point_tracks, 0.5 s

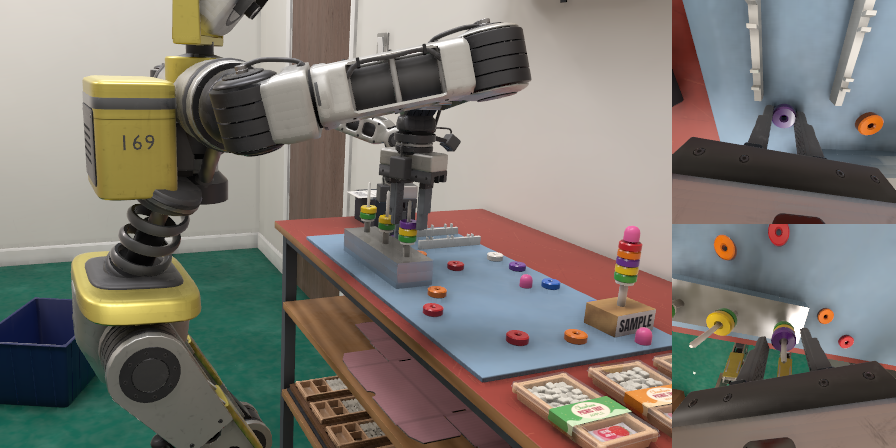R 127 -7 1121, -4 97 25, 73 20 -66, 44. L 129 26 1386, -4 97 24, 20 24 -95, 29. Base. Camera 386, 4 -97 -25
0: (412.8, 150.3, 1.091)
1: (393.6, 215.4, 1.142)
2: (423.0, 222.5, 1.100)
10: (398.3, 180.3, 1.358)
11: (398.3, 238.1, 1.363)
12: (391.7, 232.3, 1.410)
base: (0.000, 0.000, 0.000)

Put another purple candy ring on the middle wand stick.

0: (417.9, 112.2, 1.072)
1: (398.2, 180.1, 1.123)
2: (428.2, 185.9, 1.081)
10: (398.3, 165.9, 1.336)
11: (397.8, 224.5, 1.344)
12: (392.3, 219.5, 1.386)
